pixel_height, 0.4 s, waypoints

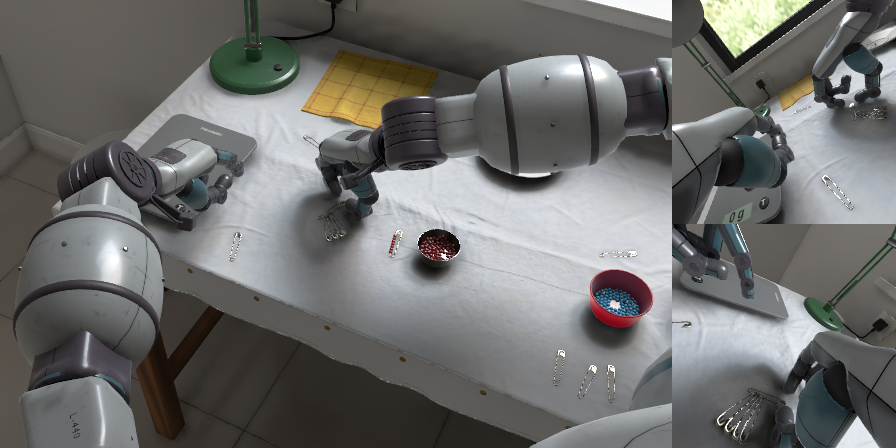R 21 874 866, -2 100 3, -54 -3 84, 7, tips 24 38 134, 26 78 135, 9 54 93. L -189 830 808, 8 97 22, -35 23 -91, 0, tips 44 -95 117, 40 -136 150, 8 -50 80. Camera 877, 0 73 68, 100 -1 0

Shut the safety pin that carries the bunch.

R345203000500500500499t500500500i500500500m500500500 L204207048t500500500i500500500m500500500
